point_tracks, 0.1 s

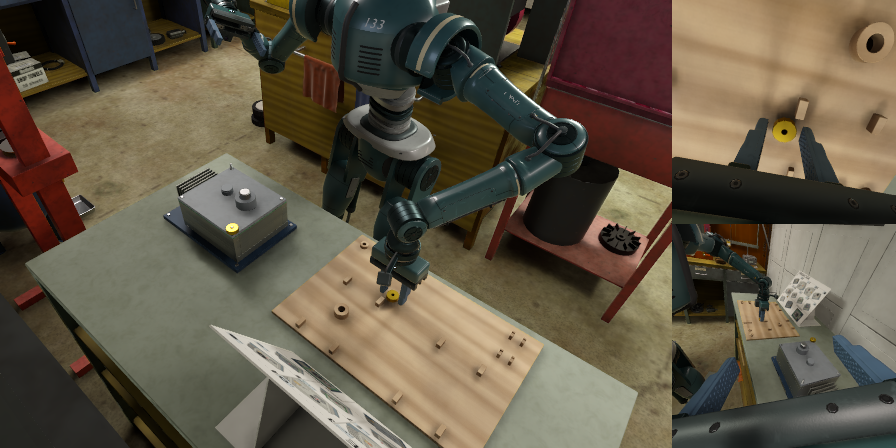R -236 -444 1121, 40 79 -45, -76 2 -65, 110. L 123 147 969, -3 73 69, -75 -47 47, 38. Base. Camera 800, 3 -73 -69
0: (225.7, 15.5, 1.176)
1: (262.7, 49.9, 1.164)
2: (215.6, 37.4, 1.079)
10: (399.8, 253.6, 0.887)
11: (381.8, 284.5, 0.982)
12: (403.6, 299.1, 0.956)
base: (0.000, 0.000, 0.000)

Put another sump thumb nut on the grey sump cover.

10: (399.4, 255.1, 0.890)
11: (381.4, 285.8, 0.986)
12: (403.1, 300.4, 0.959)
